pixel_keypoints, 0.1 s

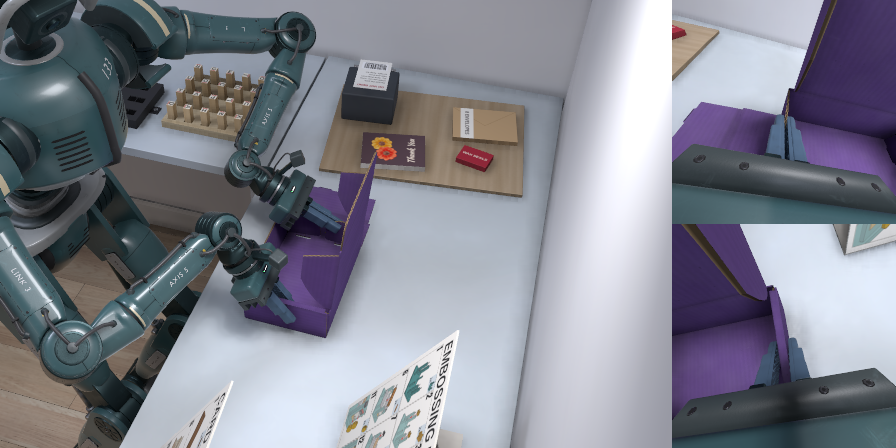R -82 156 1432, 54 69 48, -27 68 -68, 14. L -3 1 1570, 84 51 16, -28 68 -68, 2. Base. Camera 1170, 2 -71 -71

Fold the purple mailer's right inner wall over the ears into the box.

R414563496455620496451638499 L446454502497506504499498501 B500500500
